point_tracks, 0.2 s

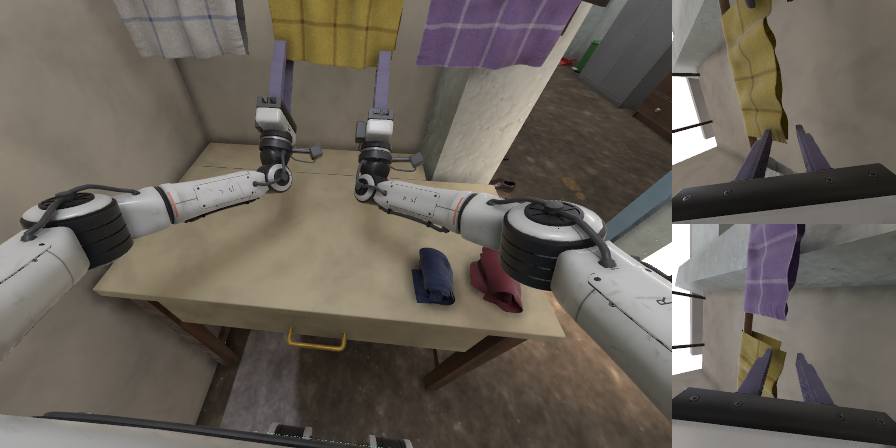R 98 -328 530, 9 -100 2, 7 3 100, 45. L -109 -352 534, 8 -100 2, 7 2 100, 44. Base. Head 6 49. Camera 1286, 0 -66 -75
0: (377.1, 123.2, 0.527)
1: (383.7, 56.2, 0.498)
2: (380.1, 76.1, 0.562)
10: (278.3, 112.6, 0.532)
11: (287.2, 66.4, 0.566)
12: (278.9, 45.5, 0.502)
base: (0.000, 0.000, 0.000)
head: (0.099, 0.850)

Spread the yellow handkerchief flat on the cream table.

0: (377.1, 123.2, 0.527)
1: (382.5, 62.9, 0.518)
2: (381.1, 70.5, 0.542)
10: (278.4, 113.0, 0.532)
11: (284.9, 60.8, 0.547)
12: (281.7, 53.0, 0.522)
